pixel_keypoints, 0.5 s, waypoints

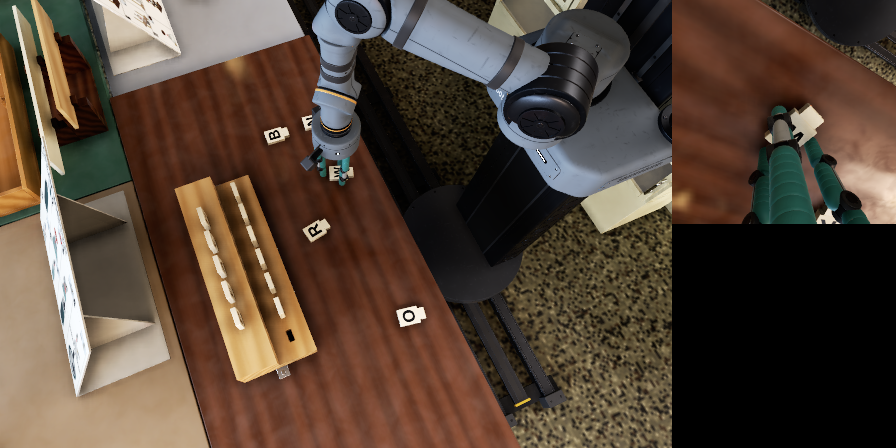R -2 -127 1126, -1 37 93, 100 -5 3, 43. Base. Camera 1013, 1 -37 -93

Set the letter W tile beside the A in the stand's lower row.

R499381501486421501509419501
